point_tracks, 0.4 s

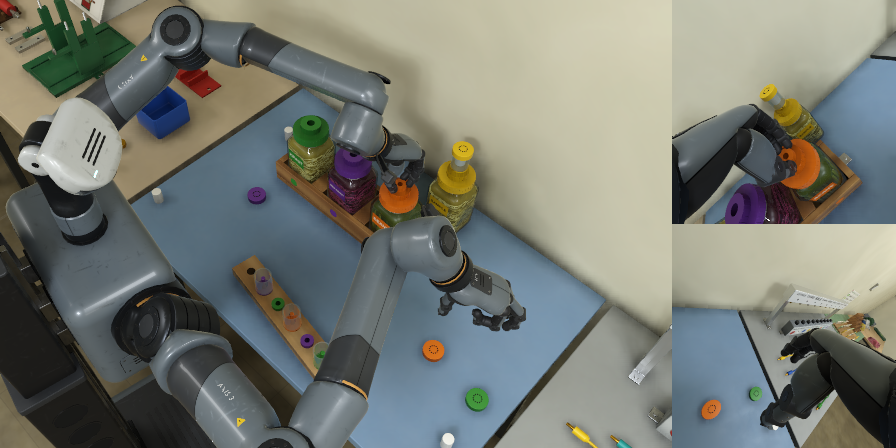R 226 144 1084, -2 60 80, 99 14 -7, 85, tips 17 -4 124, 28 97 125, 6 98 124, -13 40 66. L 127 -81 1313, -1 59 81, -81 47 -35, 18, tips 17 -29 123, 25 -63 125, 6 -64 124, -13 -42 59. Base. Camera 1207, 1 -59 -81
0: (490.7, 272.2, 0.988)
1: (442.4, 307.7, 1.088)
2: (508.0, 317.3, 1.081)
3: (0.017, -0.004, 0.124)
4: (0.028, 0.097, 0.125)
5: (0.006, 0.098, 0.124)
6: (-0.013, 0.040, 0.066)
10: (405.7, 138.9, 1.216)
11: (392.4, 186.0, 1.306)
12: (407.6, 177.2, 1.320)
13: (0.017, -0.029, 0.123)
14: (0.025, -0.063, 0.125)
15: (0.006, -0.064, 0.124)
16: (-0.013, -0.042, 0.059)
base: (0.000, 0.000, 0.000)

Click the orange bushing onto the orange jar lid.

0: (490.7, 272.0, 0.988)
1: (442.4, 307.6, 1.088)
2: (508.0, 317.1, 1.081)
10: (405.6, 139.1, 1.216)
11: (391.0, 187.0, 1.305)
12: (408.9, 176.7, 1.321)
13: (0.017, -0.025, 0.123)
14: (0.025, -0.067, 0.125)
15: (0.006, -0.067, 0.125)
16: (-0.014, -0.042, 0.059)
